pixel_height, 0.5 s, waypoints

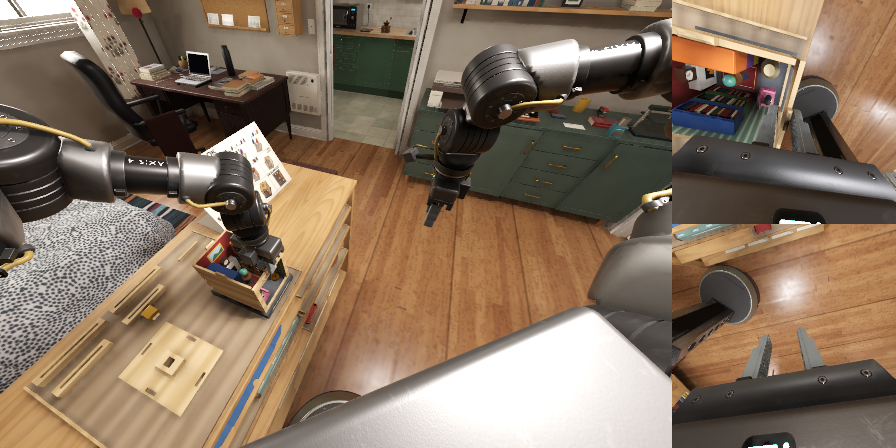R 226 398 385, 0 100 0, 38 0 93, 37. L -184 532 326, 0 100 0, 93 0 -37, 20. Base. Head -18 48. Camera 718, 0 74 67, 100 0 0

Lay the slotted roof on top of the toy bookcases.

R430214321 L257259229500507500507 B500500500
